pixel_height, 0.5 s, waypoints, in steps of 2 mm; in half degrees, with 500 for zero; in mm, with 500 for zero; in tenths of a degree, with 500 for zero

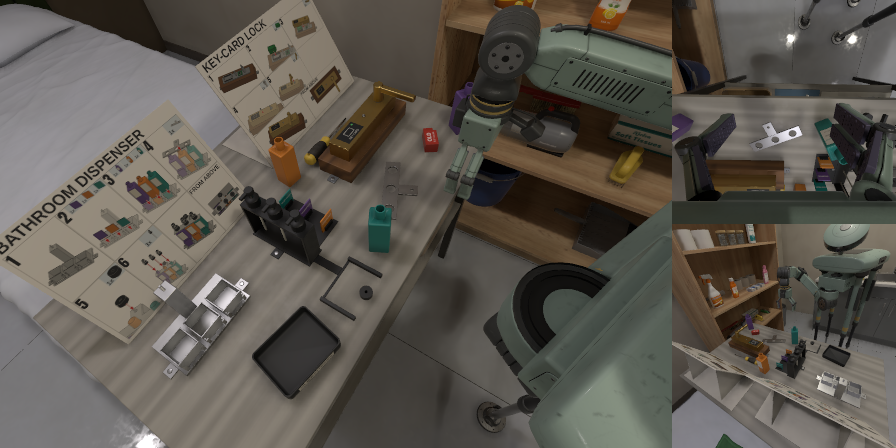R 205 533 460, 1 100 0, -54 0 -84, 114. Base. Camera 1509, -7 83 55, 100 9 0

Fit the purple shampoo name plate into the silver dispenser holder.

R398171480500432501435 B500500500
